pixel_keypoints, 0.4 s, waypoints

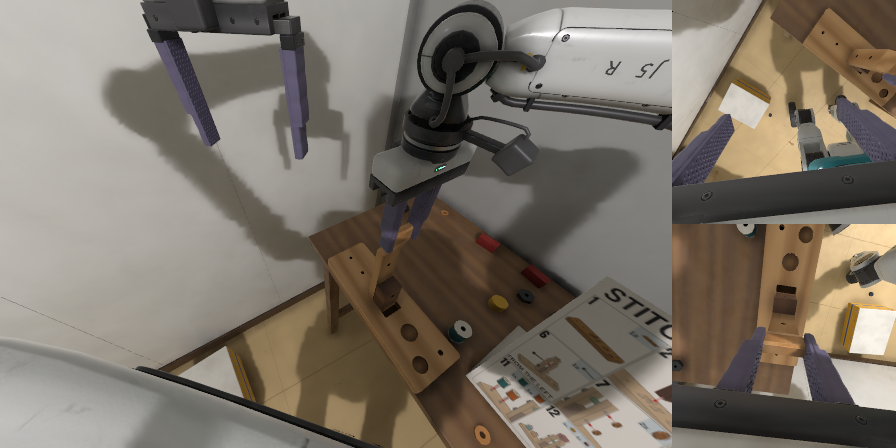R 109 22 392, 0 68 74, -86 38 -35, 46. L -114 -115 317, 0 68 73, 97 19 -18, 128. Base. Head 15 47. Camera 559, 0 -68 -73

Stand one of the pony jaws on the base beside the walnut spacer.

R581432499582503512540534487 L386205502 E500500
